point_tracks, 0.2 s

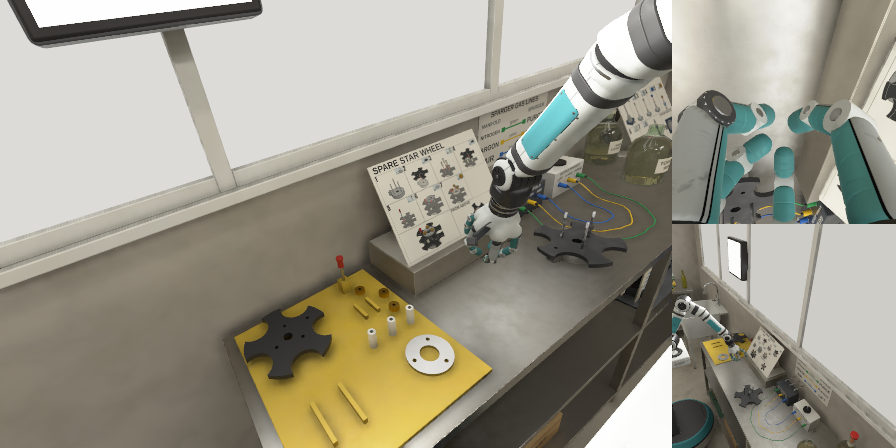R 381 66 832, 10 67 74, 26 -73 63, 64, tips 0 -26 145, 18 -6 144, 44 60 148, -11 15 145, -18 -6 144. Base. Camera 1489, -16 -86 -48
0: (498.2, 216.6, 0.744)
1: (486.4, 262.5, 0.806)
2: (485.3, 236.5, 0.859)
3: (0.000, -0.026, 0.145)
4: (0.018, -0.006, 0.144)
5: (0.044, 0.060, 0.148)
6: (-0.011, 0.015, 0.145)
7: (-0.018, -0.006, 0.144)
base: (0.000, 0.000, 0.000)

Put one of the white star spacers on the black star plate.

0: (481.5, 225.5, 0.736)
1: (474.2, 272.6, 0.793)
2: (464.8, 244.9, 0.852)
3: (0.000, -0.024, 0.147)
4: (0.023, -0.008, 0.146)
5: (0.044, 0.060, 0.147)
6: (-0.014, 0.019, 0.147)
7: (-0.022, -0.007, 0.147)
